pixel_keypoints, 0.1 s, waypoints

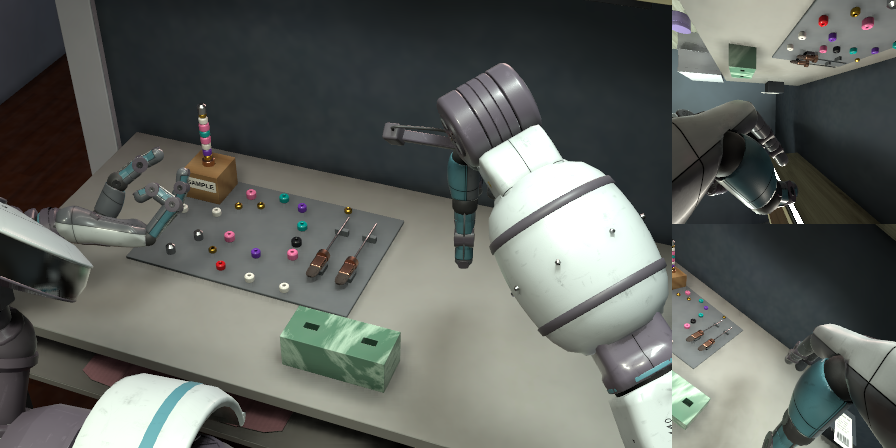R 171 -8 1250, 3 79 61, 26 -60 76, 119, tips 21 -14 152, 30 130 154, 6 130 155. L -245 -79 1459, 61 -79 -3, -79 -61 -5, 12, tips 22 -35 153, 23 -81 154, 8 -54 93. Base. Camera 1071, -3 -79 -61

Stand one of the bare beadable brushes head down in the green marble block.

R641368500t500500500i500500500 L305515488343406511364426506t500500500i500500500m500500500 B500500500
